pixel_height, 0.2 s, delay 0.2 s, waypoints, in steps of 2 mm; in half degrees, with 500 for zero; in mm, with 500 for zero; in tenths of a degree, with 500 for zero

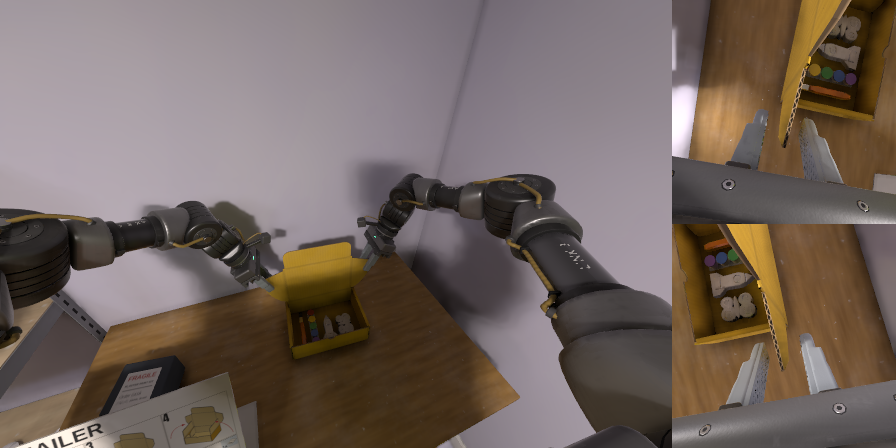R 96 530 539, -42 90 -12, -27 0 96, 32. L -202 531 457, 42 90 12, 27 0 -96, 32. Base. Camera 1547, 0 57 82, 100 0 0

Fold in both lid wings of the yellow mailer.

R364262508500501500468 L268281508500501500468 B500500500
